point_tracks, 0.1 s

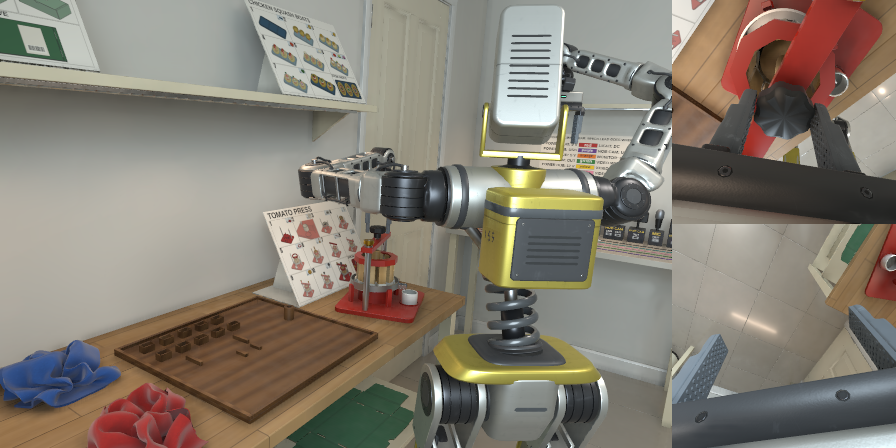R 578 -228 1286, -4 98 20, -100 -3 -8, 110. L 124 14 1435, -4 98 19, 100 5 -6, 49. Base. Camera 522, 4 -98 -20
0: (557.7, 90.7, 1.263)
1: (575.2, 138.2, 1.291)
2: (528.3, 136.3, 1.281)
10: (379.1, 187.6, 1.412)
11: (388.3, 228.3, 1.433)
12: (365.2, 227.2, 1.437)
base: (0.000, 0.000, 0.000)

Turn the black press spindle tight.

10: (379.1, 187.9, 1.412)
11: (385.4, 229.4, 1.420)
12: (368.3, 226.6, 1.451)
